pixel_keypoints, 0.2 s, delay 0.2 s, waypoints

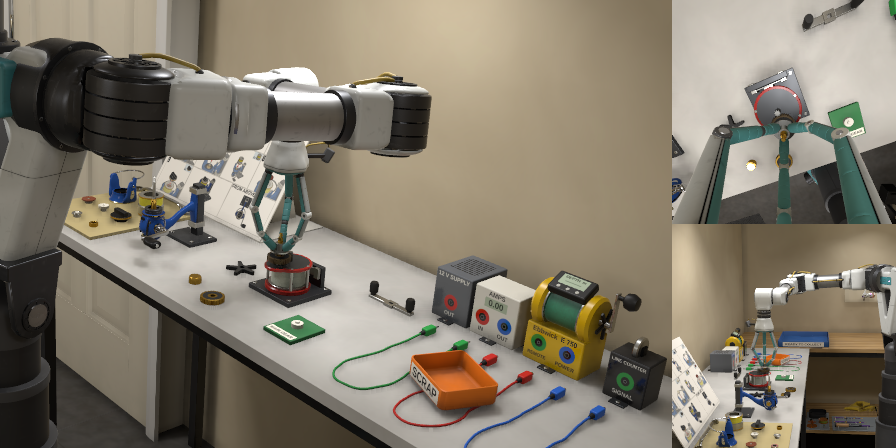R -104 36 1698, -9 94 33, -13 32 -94, 14, tips 0 -13 199, 11 6 199, -12 7 199. Base. Camera 715, 9 -94 -33

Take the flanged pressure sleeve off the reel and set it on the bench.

R451402491447492488444497495t500507497i490495496m509494496 B500500500
